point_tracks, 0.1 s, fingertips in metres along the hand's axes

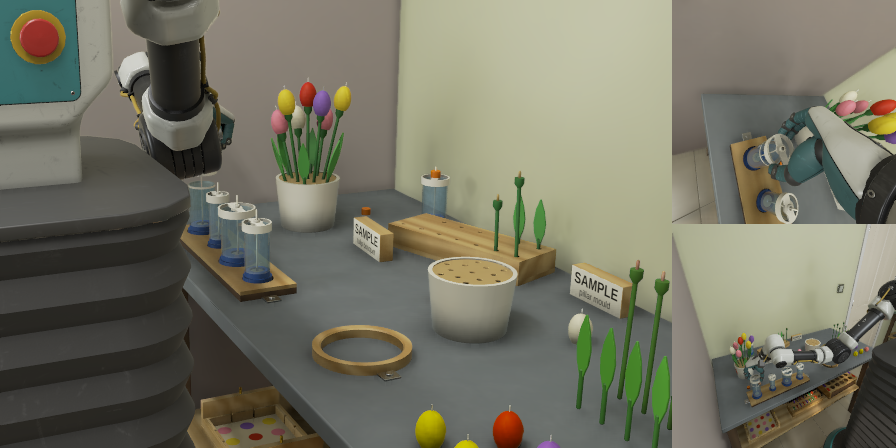R -234 -103 1690, -1 96 28, 33 -26 91, 46, tips 15 15 124, 24 76 126, 6 77 125, -10 43 56, -22 42 51. Base. Camera 523, 1 -96 -29
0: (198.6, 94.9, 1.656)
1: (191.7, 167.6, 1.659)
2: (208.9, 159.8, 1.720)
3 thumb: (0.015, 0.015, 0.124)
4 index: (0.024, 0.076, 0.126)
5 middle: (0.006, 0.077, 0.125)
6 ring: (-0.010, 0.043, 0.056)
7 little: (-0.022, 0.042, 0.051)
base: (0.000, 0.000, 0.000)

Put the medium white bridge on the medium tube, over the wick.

0: (198.5, 100.7, 1.659)
1: (193.6, 172.4, 1.669)
2: (207.0, 166.2, 1.716)
3 thumb: (0.016, 0.026, 0.123)
4 index: (0.023, 0.071, 0.125)
5 middle: (0.006, 0.070, 0.124)
